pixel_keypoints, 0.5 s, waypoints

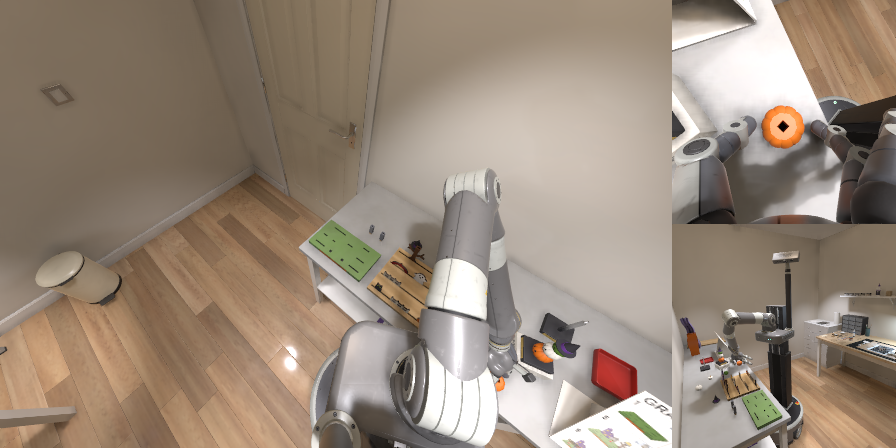R 523 514 780, 21 89 41, -91 33 -24, 74, tips 0 -50 176, 30 125 157, 0 48 178, -30 125 157. Base. Camera 961, 0 -58 -81

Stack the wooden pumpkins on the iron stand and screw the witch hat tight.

R658694500664721498647738503t500509500i500500500m500491500r500500500 B500500500
